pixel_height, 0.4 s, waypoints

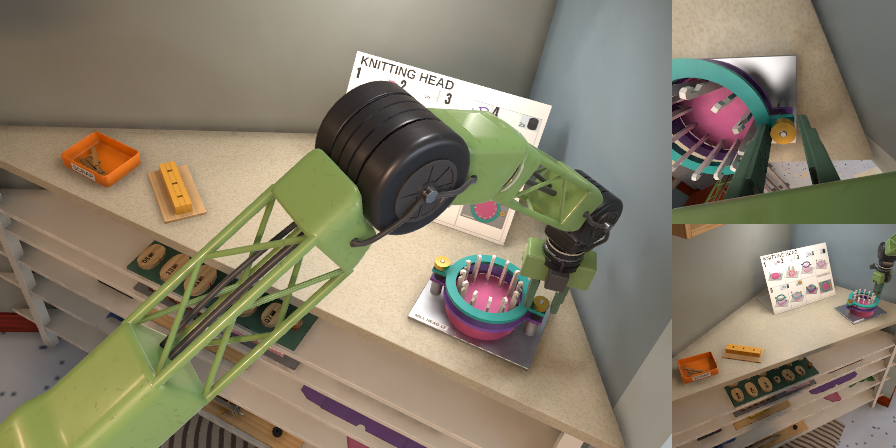R 411 922 755, 0 100 0, 96 0 -27, 34. Camera 1004, 4 70 72, 100 -5 0

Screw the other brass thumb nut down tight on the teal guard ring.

R547288132
